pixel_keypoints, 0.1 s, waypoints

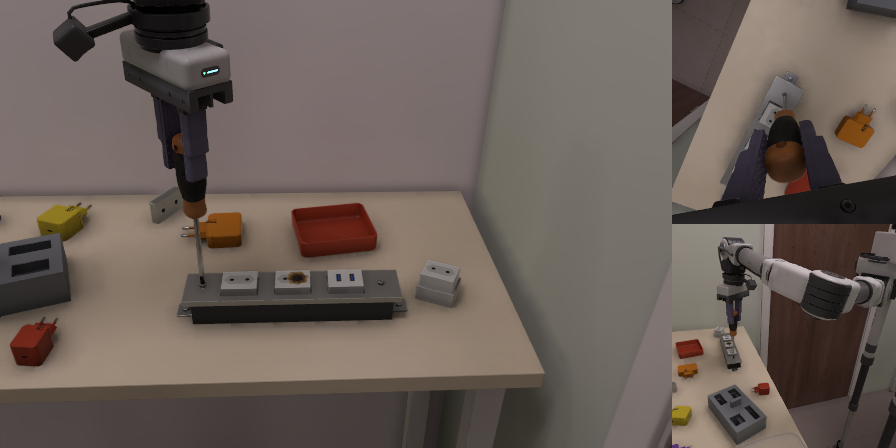R -151 -63 622, -4 85 53, -71 -40 58, 28. Base. Camera 474, 2 -85 -53

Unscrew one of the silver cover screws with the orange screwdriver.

R339234505371414525334411482 B500500500
